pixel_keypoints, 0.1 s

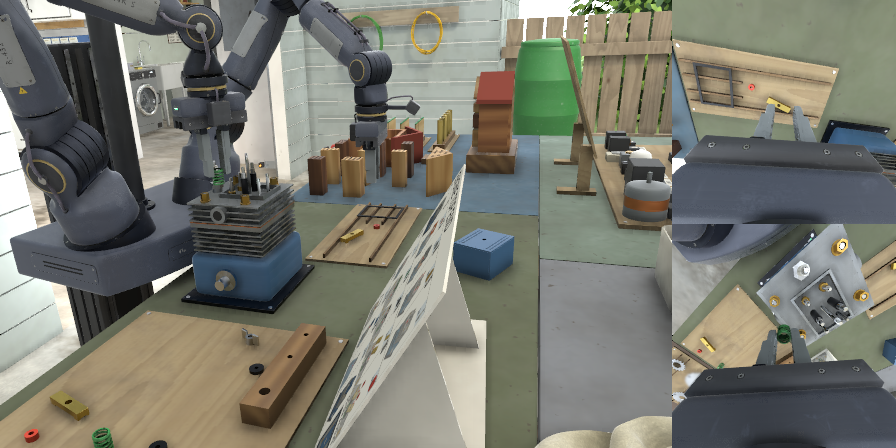R -202 -95 927, 5 94 34, 79 -24 56, 20. L 80 -106 1186, 5 94 34, -26 34 -90, 26. Base. Camera 462, -5 -94 -34

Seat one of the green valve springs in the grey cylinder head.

R384284544386390549397387535 L534343500 B500500500
